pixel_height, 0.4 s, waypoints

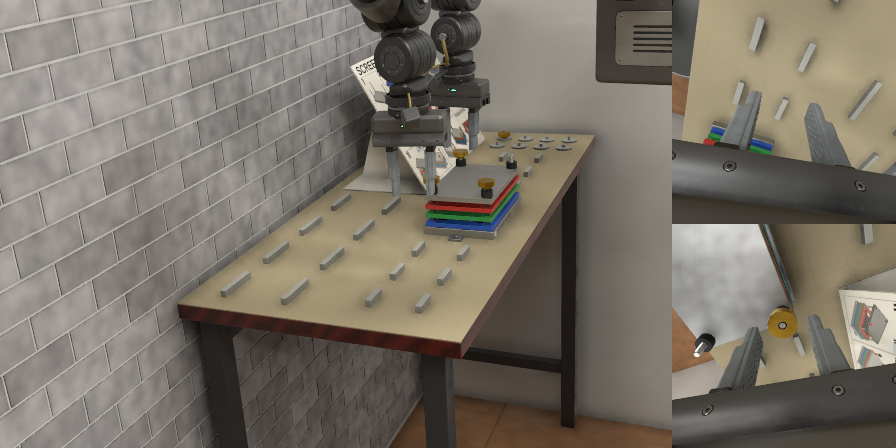R 202 447 1616, 0 100 0, -84 0 54, 45. L 86 427 1297, 0 100 0, -97 0 26, 44. Base. Camera 569, -3 35 94, 100 9 0

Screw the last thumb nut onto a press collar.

R475115134 L413186142
